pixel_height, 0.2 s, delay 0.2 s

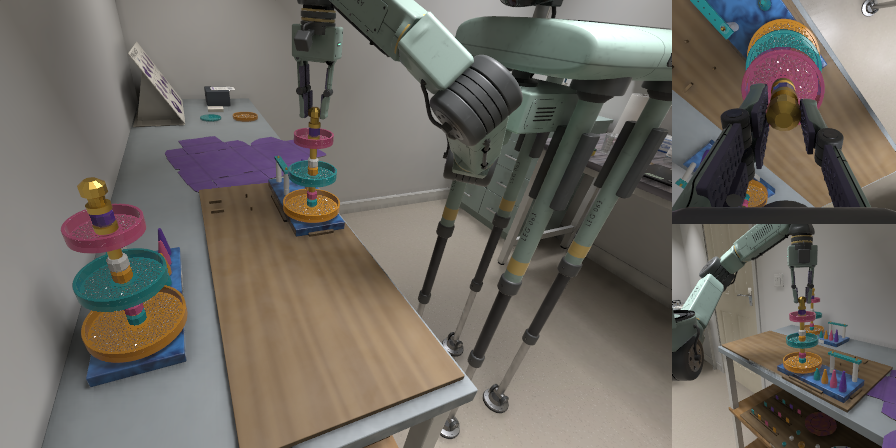R -30 173 719, 0 100 0, 95 0 -31, 26. Base. Camera 450, 4 53 85, 100 -7 0

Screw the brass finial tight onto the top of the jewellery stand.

R314107277500605500474 B500500500
